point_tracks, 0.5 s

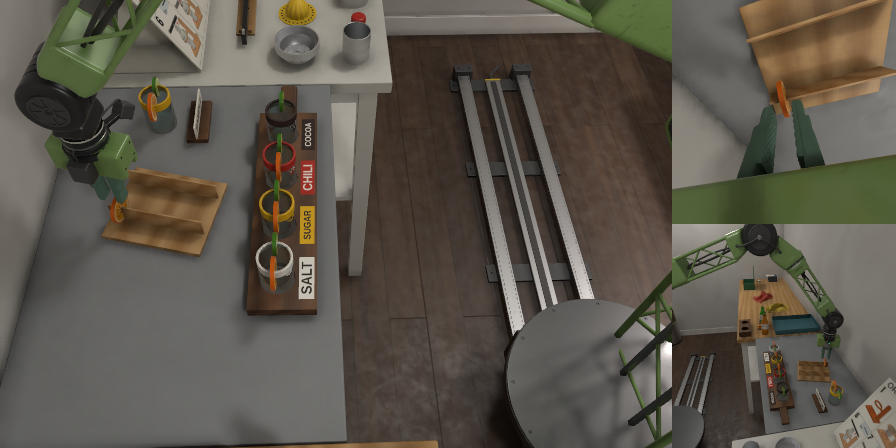R -354 -42 1004, -1 56 83, 98 18 -11, 20. Base. Camera 881, 1 -56 -83
0: (89.8, 147.2, 0.904)
1: (101.9, 194.2, 1.006)
2: (125.3, 198.7, 1.002)
base: (0.000, 0.000, 0.000)

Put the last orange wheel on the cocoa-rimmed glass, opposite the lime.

0: (95.9, 158.9, 0.925)
1: (106.5, 203.8, 1.027)
2: (129.6, 208.1, 1.023)
